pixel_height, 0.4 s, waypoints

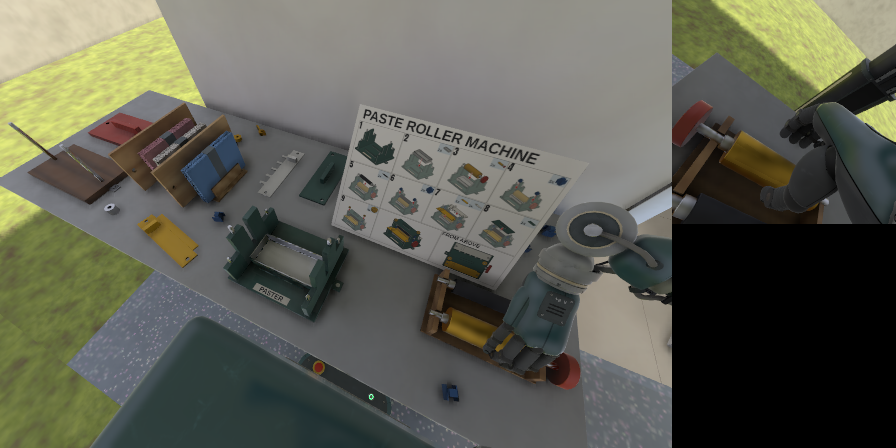R 308 459 65, 0 100 -1, -42 -1 -91, 64, tips 15 8 124, 21 86 125, 4 87 125, -12 87 122, -28 89 109. Base. Head 25 57. Camera 547, 0 84 55, 100 0 0

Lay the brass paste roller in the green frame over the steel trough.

R497340046500500500499t500500500i500500500r500500500l500500500 B499500500
